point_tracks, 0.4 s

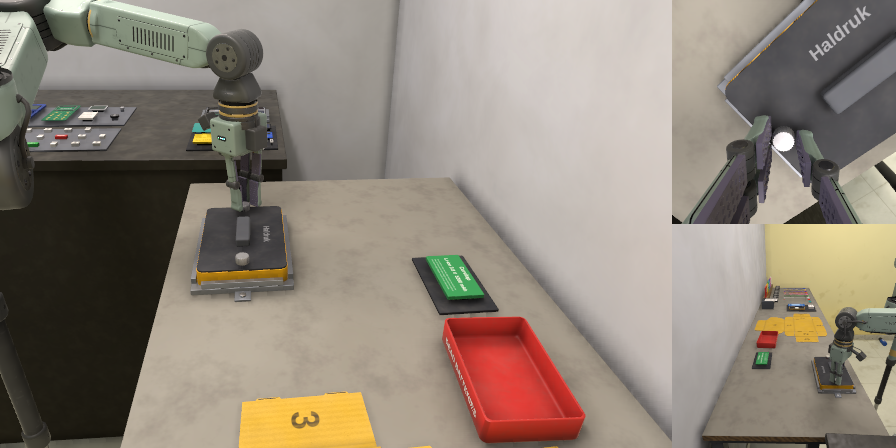R -165 -47 913, -3 88 47, -54 38 -75, 22. Base. Camera 459, 3 -88 -47
0: (238.8, 131.2, 0.856)
1: (250.2, 192.4, 0.929)
2: (234.3, 200.4, 0.898)
base: (0.000, 0.000, 0.000)

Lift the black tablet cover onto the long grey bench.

0: (238.6, 128.6, 0.854)
1: (251.2, 189.6, 0.929)
2: (232.9, 198.7, 0.893)
